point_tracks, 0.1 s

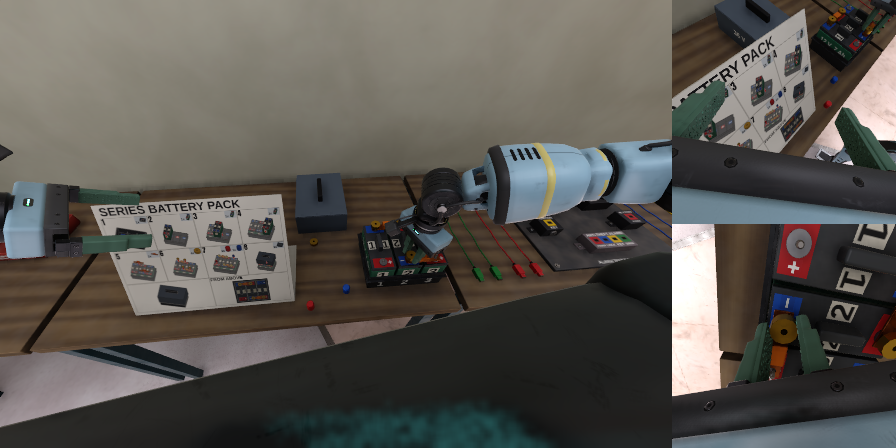R 195 77 575, 0 65 76, -49 -67 57, 25. L -340 -9 380, 64 -1 77, 62 60 -51, 110. Base. Camera 615, 0 -66 -75
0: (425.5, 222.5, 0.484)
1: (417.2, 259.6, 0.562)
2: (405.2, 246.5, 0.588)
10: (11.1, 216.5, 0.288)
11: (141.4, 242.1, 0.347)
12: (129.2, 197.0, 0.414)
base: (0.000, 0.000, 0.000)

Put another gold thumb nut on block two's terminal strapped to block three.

0: (425.3, 223.6, 0.487)
1: (412.1, 257.2, 0.572)
2: (409.9, 250.2, 0.585)
10: (10.9, 216.1, 0.288)
11: (141.4, 241.8, 0.347)
12: (129.2, 196.8, 0.413)
